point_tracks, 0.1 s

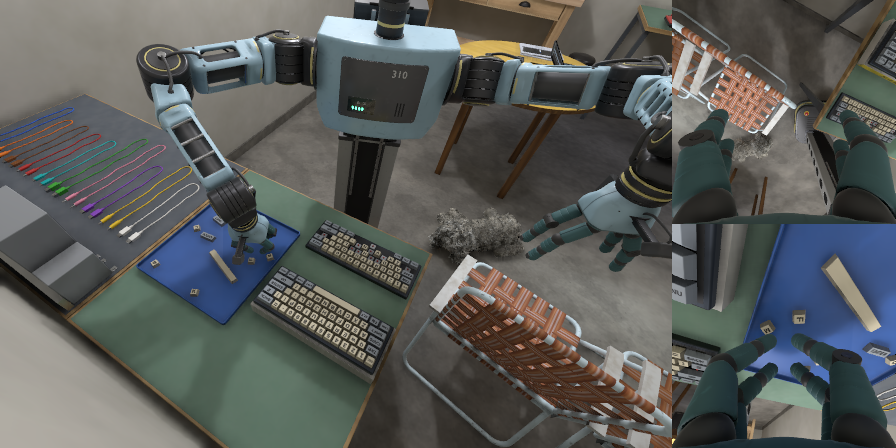R -196 48 755, -2 42 91, -100 -9 1, 14, tips 18 -15 131, 19 15 131, -19 15 131, -19 -15 131. L 391 43 500, -6 64 77, -99 -14 4, 112, tips 19 66 131, 19 -66 131, -19 -66 131, -19 66 131. Base. Camera 688, 6 -64 -77
0: (244.7, 222.0, 0.646)
1: (263.4, 242.7, 0.755)
2: (249.8, 241.5, 0.755)
3: (0.018, -0.015, 0.131)
4: (0.019, 0.015, 0.131)
5: (-0.019, 0.015, 0.131)
6: (-0.019, -0.015, 0.131)
10: (629.3, 198.6, 0.408)
11: (530.6, 243.6, 0.503)
12: (611.5, 254.6, 0.498)
13: (0.019, 0.066, 0.131)
14: (0.019, -0.066, 0.131)
15: (-0.019, -0.066, 0.131)
16: (-0.019, 0.066, 0.131)
base: (0.000, 0.000, 0.000)

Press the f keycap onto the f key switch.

0: (236.6, 226.0, 0.650)
1: (255.4, 245.8, 0.759)
2: (241.9, 244.9, 0.759)
3: (0.018, -0.016, 0.131)
6: (-0.019, -0.016, 0.131)
10: (629.5, 198.7, 0.408)
11: (530.6, 243.7, 0.503)
12: (611.6, 254.7, 0.498)
